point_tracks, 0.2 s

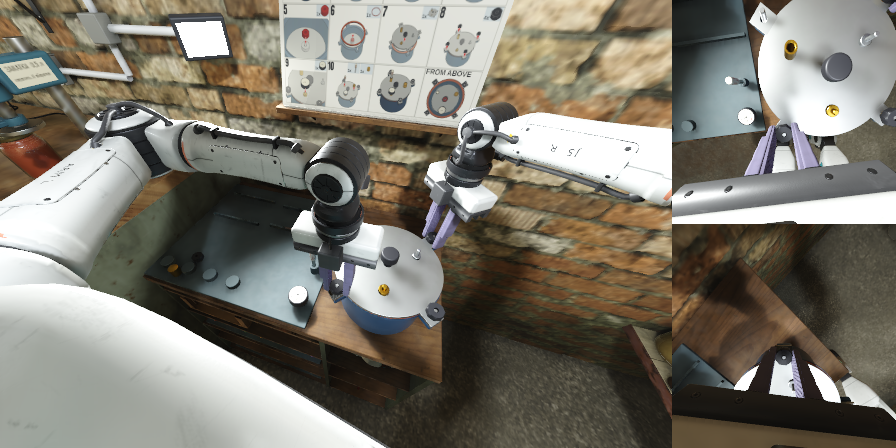R 230 31 527, 0 69 72, 33 68 -65, 28. L 3 120 441, 0 69 72, 96 21 -20, 28. Base. Head 25 46. Camera 568, 0 -69 -72
0: (451.6, 196.6, 0.441)
1: (426.5, 229.1, 0.543)
2: (439.0, 243.7, 0.512)
10: (336.6, 246.4, 0.355)
11: (348.2, 287.3, 0.436)
12: (325.0, 281.0, 0.446)
base: (0.000, 0.000, 0.000)
head: (0.436, 0.805)

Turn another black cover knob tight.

0: (451.4, 196.6, 0.440)
1: (427.7, 231.0, 0.539)
2: (437.3, 241.8, 0.515)
10: (336.0, 246.5, 0.353)
11: (344.4, 287.5, 0.435)
12: (327.6, 281.2, 0.444)
